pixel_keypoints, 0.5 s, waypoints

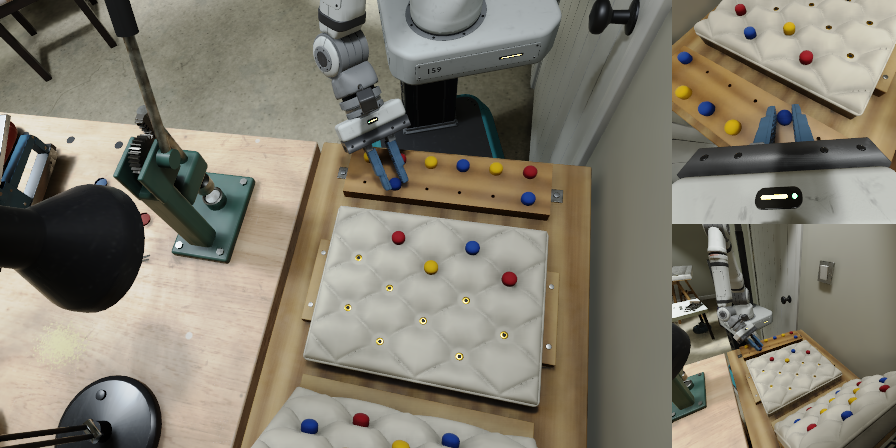R 98 -76 829, 41 88 26, -90 43 -3, 20. Camera 738, -16 -43 -89

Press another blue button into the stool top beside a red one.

R526312460560412460549420460
